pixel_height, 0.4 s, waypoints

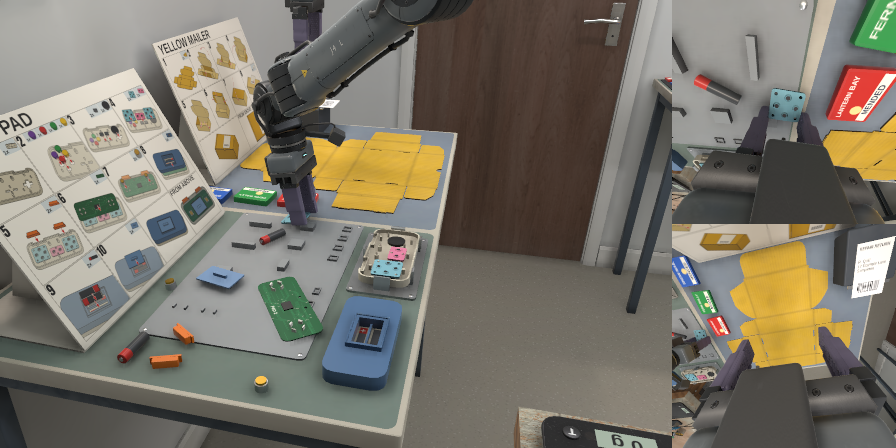R -59 213 1283, 0 100 0, 24 0 97, 94. L -57 450 940, 19 98 -6, 33 -1 94, 42. Base. Camera 470, 0 45 89, 100 0 0

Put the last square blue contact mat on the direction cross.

R307045257 L305204037500494501497 B500500500
